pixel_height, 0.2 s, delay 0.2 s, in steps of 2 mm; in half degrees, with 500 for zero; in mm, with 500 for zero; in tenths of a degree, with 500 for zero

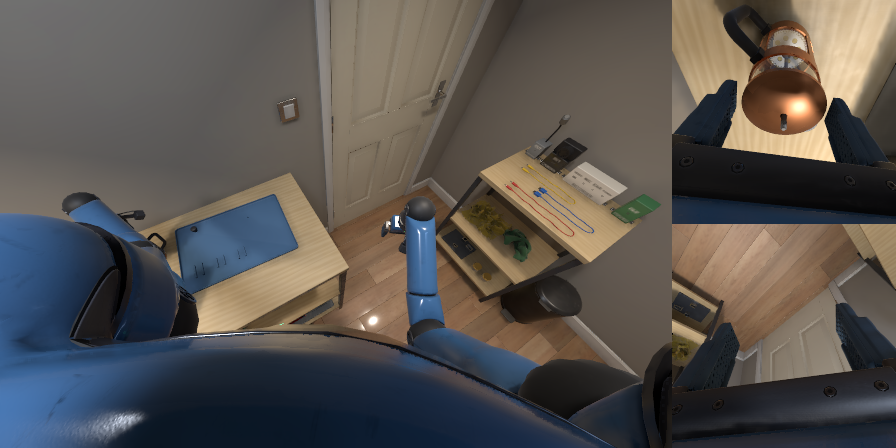R 224 715 386, 0 98 20, -100 -2 9, 94. L -736 727 349, -16 99 -6, 34 0 -94, 86. Base. Camera 1749, 0 86 51, 100 0 0

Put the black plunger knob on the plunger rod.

R397233517 L124236531499509498492 B500500500
